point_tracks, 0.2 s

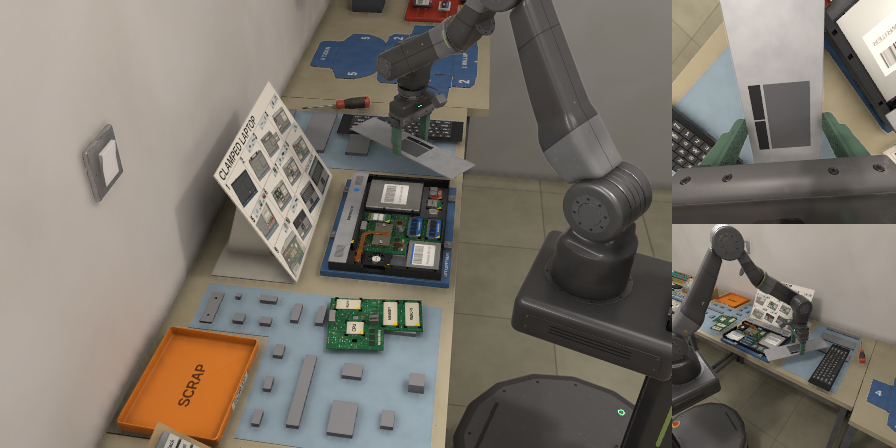R 179 -197 1694, 2 80 60, -73 43 -54, 85. Base. Camera 1744, -2 -80 -60
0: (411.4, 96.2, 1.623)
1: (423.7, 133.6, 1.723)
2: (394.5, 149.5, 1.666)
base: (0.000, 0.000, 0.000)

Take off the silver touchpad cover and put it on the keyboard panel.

0: (408.1, 85.6, 1.665)
1: (416.1, 122.0, 1.768)
2: (396.3, 138.2, 1.708)
